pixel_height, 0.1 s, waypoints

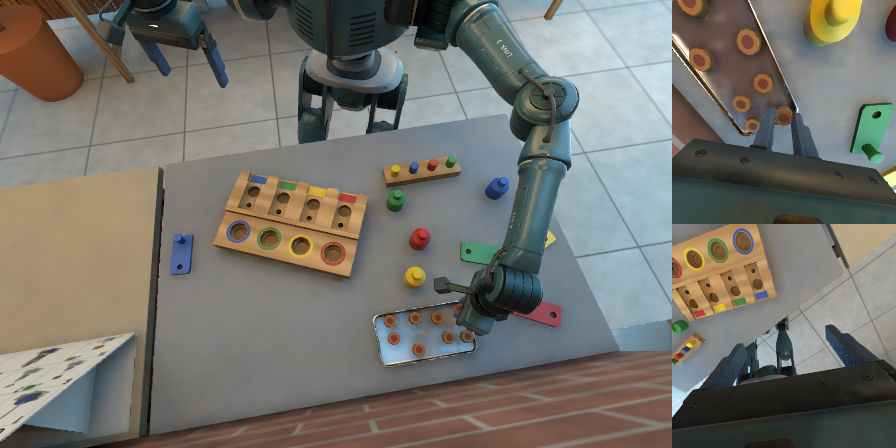R -278 413 481, 0 100 0, -96 0 28, 110. L 252 685 88, -1 100 0, 48 1 88, 23. Base. Camera 728, -3 92 39, 100 3 0

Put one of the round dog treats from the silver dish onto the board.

R192072315 L463303066501500499495 B500500500
